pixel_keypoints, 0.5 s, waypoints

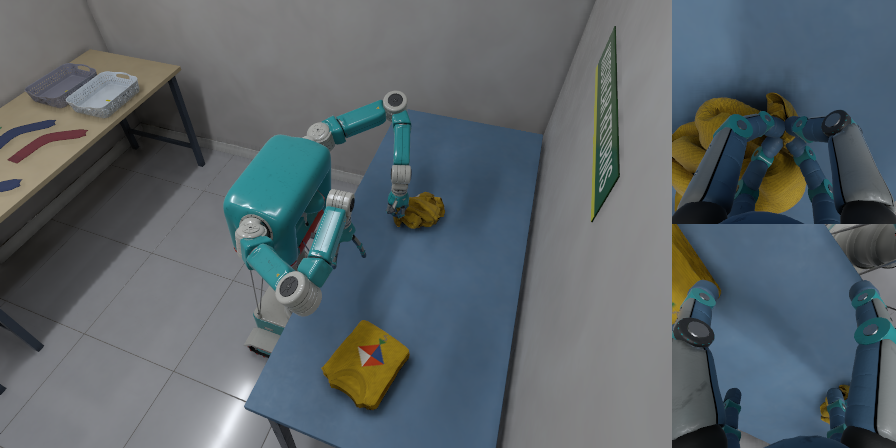R 21 79 1414, 4 66 75, 37 -71 60, 126, tips 0 -73 123, 72 0 123, 0 72 123, -72 0 123. L 247 -41 1771, 4 66 75, -92 31 -23, 5, tips 0 10 119, 7 0 119, 0 -9 118, -8 0 119. Base. Camera 1383, -4 -66 -75

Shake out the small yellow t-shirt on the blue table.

R504499500 L561433474559467475561466473t500479484i471500473m500530474r531500472 B500500500
